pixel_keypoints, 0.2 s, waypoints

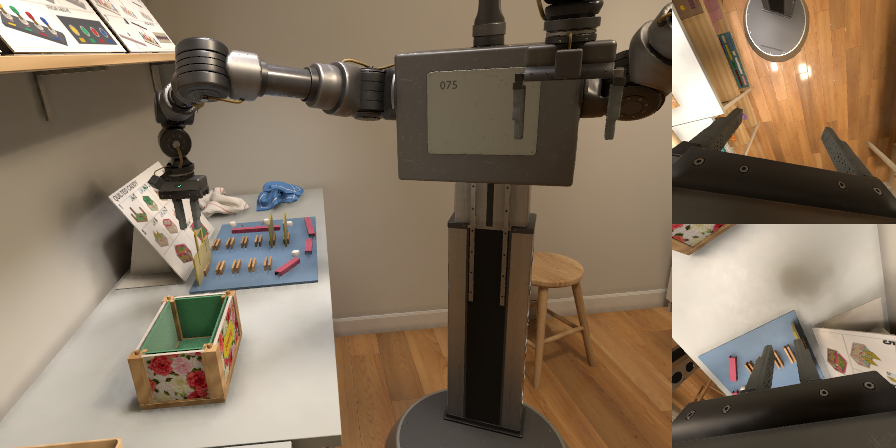R -366 0 1202, 7 94 34, -98 1 18, 28. L 332 -137 703, 7 94 34, 91 8 -41, 110. Base. Camera 576, -8 -94 -34

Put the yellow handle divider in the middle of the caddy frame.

R349420544365486545348487539 L731230500 B500500500
